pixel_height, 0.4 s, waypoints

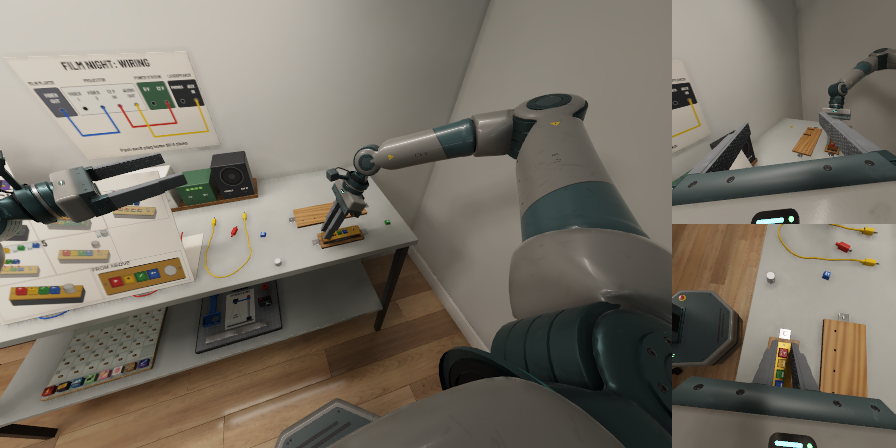R -29 507 495, -44 89 -13, -29 0 96, 22. L -367 250 434, 68 7 73, 73 -3 -68, 128. Camera 548, 0 69 72, 100 0 0

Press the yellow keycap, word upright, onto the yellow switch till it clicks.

R326228049500501500507 L166167299500500500500
